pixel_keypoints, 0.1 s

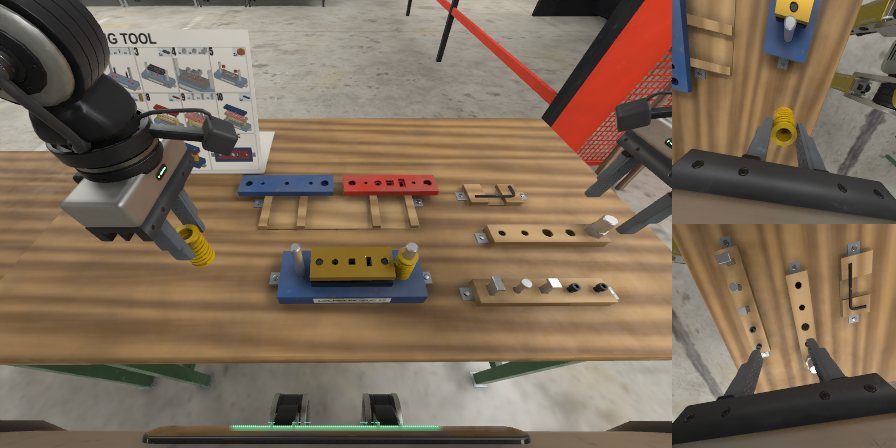R 410 -25 368, 1 62 79, 0 -79 62, 62. L -187 17 314, -1 62 79, 1 79 -62, 31. Base. Head 0 52. Camera 1285, 0 -62 -79

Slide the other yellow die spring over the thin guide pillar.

R862364500795506500756445500 L350373483394509520398490460
